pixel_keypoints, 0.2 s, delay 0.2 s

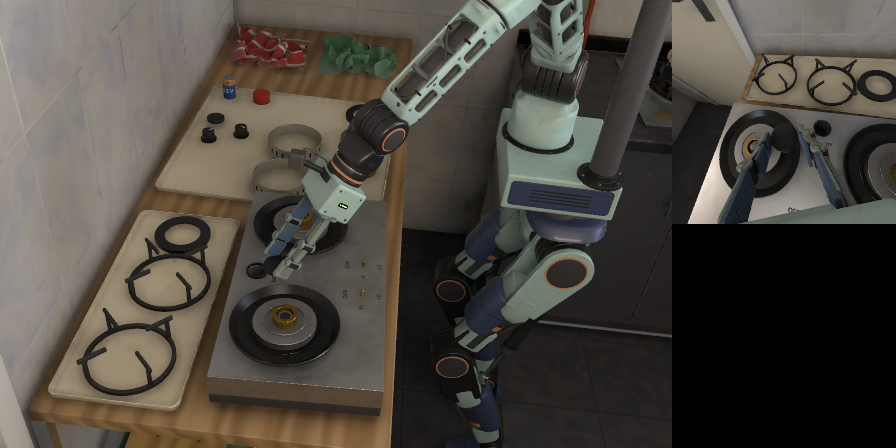R -93 56 1215, -58 74 34, -33 -60 73, 44. Base. Camera 1785, 5 -78 -62

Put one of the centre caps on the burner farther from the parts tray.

R494512466458612467448576464 B500500500
